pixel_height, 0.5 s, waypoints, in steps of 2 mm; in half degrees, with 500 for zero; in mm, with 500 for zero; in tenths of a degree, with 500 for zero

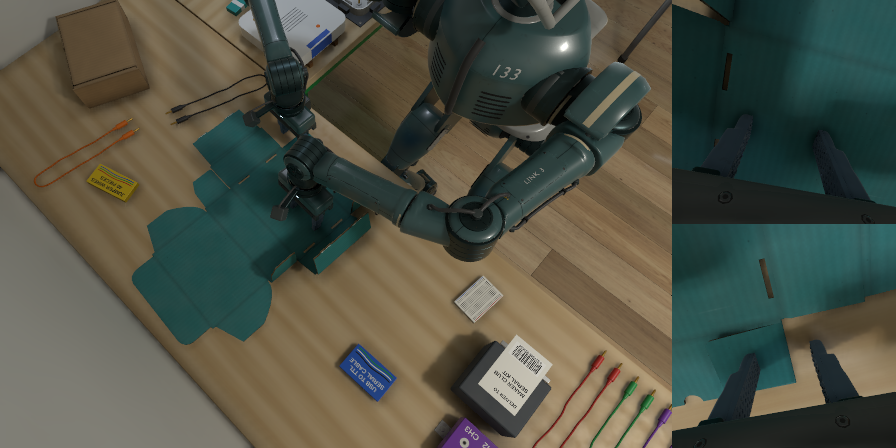R -115 924 581, -2 100 1, -68 -3 73, 49. L -84 929 394, -8 99 -8, -69 0 73, 59. Base. Camera 1725, -2 93 37, 100 2 0

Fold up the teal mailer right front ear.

R284137408500500500501 L305214391500500499501
